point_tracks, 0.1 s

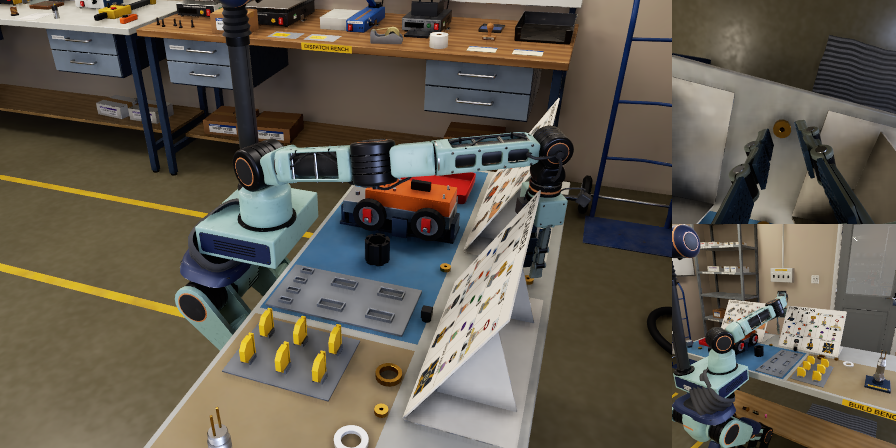R 433 87 1374, 2 86 51, 14 51 -85, 32. Base. Camera 848, -3 -86 -51
0: (539.1, 215.5, 1.312)
1: (526.5, 256.0, 1.395)
2: (536.2, 269.1, 1.352)
base: (0.000, 0.000, 0.000)

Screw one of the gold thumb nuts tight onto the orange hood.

0: (539.0, 215.8, 1.312)
1: (526.4, 256.2, 1.395)
2: (536.0, 269.4, 1.352)
